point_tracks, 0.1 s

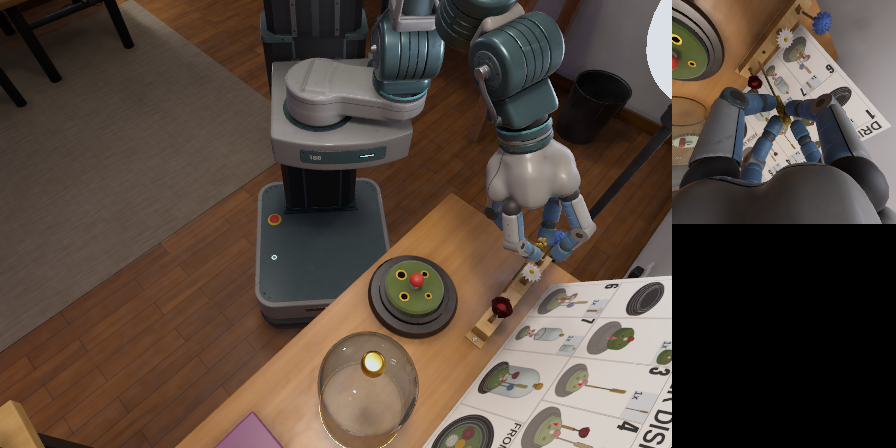R 279 27 585, 34 78 52, 62 23 -75, 34, tips 0 -27 157, 15 0 157, 0 26 157, -14 0 156. Base. Camera 714, 1 -56 -83
0: (528.1, 168.9, 0.522)
1: (519.1, 238.0, 0.605)
2: (557.6, 248.3, 0.564)
3: (0.000, -0.027, 0.157)
4: (0.015, 0.000, 0.157)
5: (0.000, 0.026, 0.157)
6: (-0.014, 0.000, 0.156)
base: (0.000, 0.000, 0.000)

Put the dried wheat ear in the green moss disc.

0: (493.6, 158.3, 0.505)
1: (489.2, 230.7, 0.588)
2: (527.0, 240.9, 0.547)
4: (0.010, 0.000, 0.155)
5: (0.000, 0.027, 0.157)
6: (-0.009, 0.000, 0.154)
